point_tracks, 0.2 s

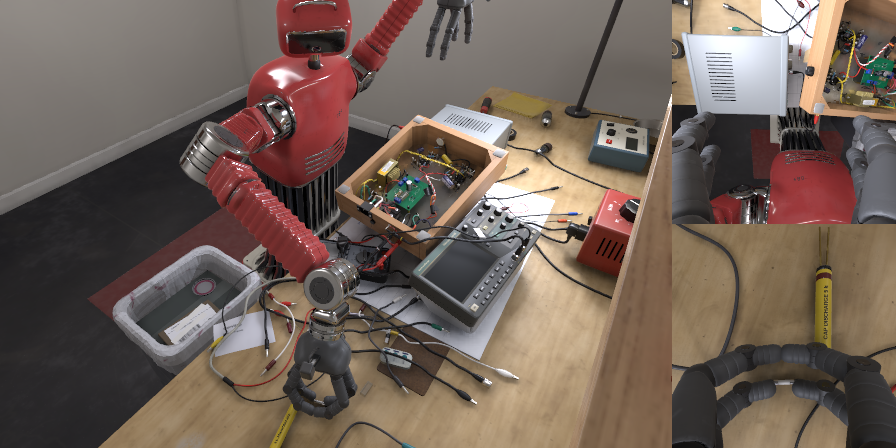R -35 324 744, -12 96 24, -95 -18 24, 0, tips 18 -8 130, 18 5 130, -18 15 131, -18 -15 131. L 283 -448 1065, 1 77 64, -58 53 -62, 126, tips 18 74 147, 18 -74 147, -18 -74 147, -18 74 147. Camera 1535, -1 -77 -64
0: (322.8, 346.9, 0.715)
1: (320.2, 409.9, 0.742)
2: (309.4, 406.7, 0.746)
3: (0.018, -0.008, 0.130)
4: (0.018, 0.005, 0.130)
5: (-0.018, 0.015, 0.131)
6: (-0.018, -0.015, 0.131)
10: (456.5, -9.9, 0.987)
11: (435.5, 52.0, 1.020)
12: (460.1, 36.2, 1.110)
13: (0.018, 0.074, 0.147)
14: (0.018, -0.074, 0.147)
15: (-0.018, -0.074, 0.147)
16: (-0.018, 0.074, 0.147)

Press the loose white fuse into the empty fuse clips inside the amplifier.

0: (322.6, 343.3, 0.709)
1: (320.2, 407.1, 0.735)
2: (309.0, 403.7, 0.740)
3: (0.018, -0.006, 0.129)
4: (0.018, 0.001, 0.128)
5: (-0.018, 0.011, 0.129)
6: (-0.018, -0.012, 0.129)
